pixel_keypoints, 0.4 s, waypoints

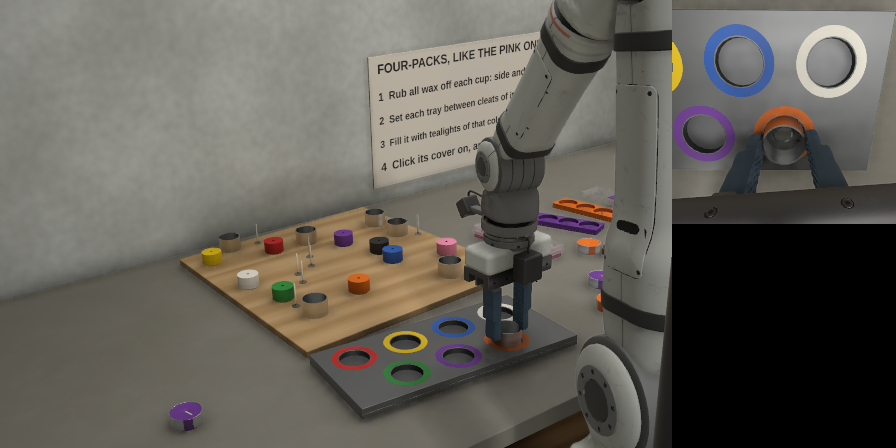R 228 134 1014, 6 94 35, 85 -23 48, 38. Base. Camera 529, -6 -94 -35

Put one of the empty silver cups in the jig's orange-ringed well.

R671527501654660502683642500
